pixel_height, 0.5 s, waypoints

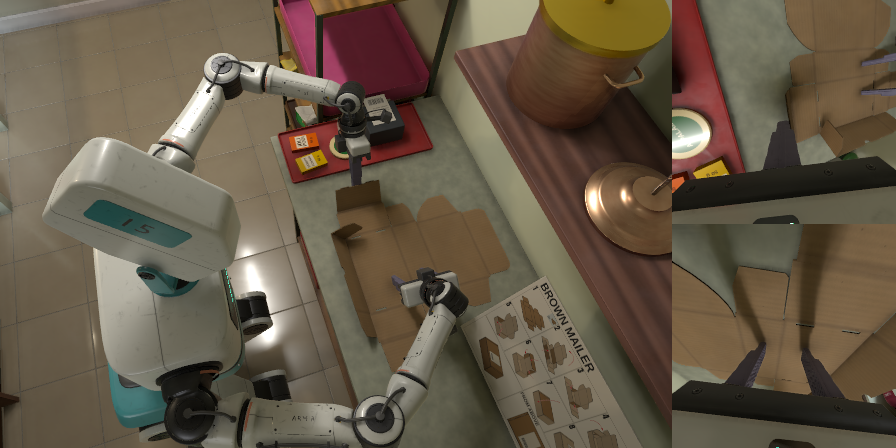R 215 1196 458, -15 84 52, -96 0 -28, 66. L 81 1147 704, 10 94 -33, 27 -35 -90, 0. Base. Camera 1215, 2 89 45, 100 -2 0

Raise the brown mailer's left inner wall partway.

R406279000498499500499 L376202128527499508500
